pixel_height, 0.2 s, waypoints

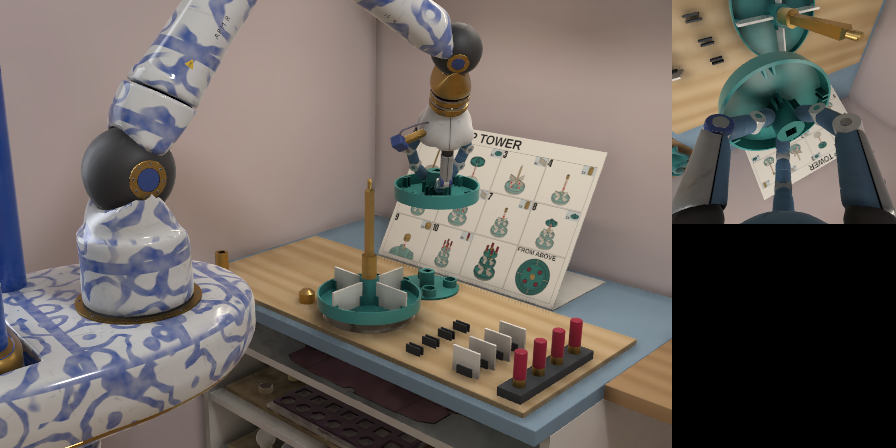R 165 363 1376, -2 87 48, -5 -49 87, 28, tips 0 -20 144, 21 10 145, -20 10 145. Camera 626, 0 31 95, 100 0 0

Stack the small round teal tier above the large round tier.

R416151303499502500485t500516492i474488486m526490486
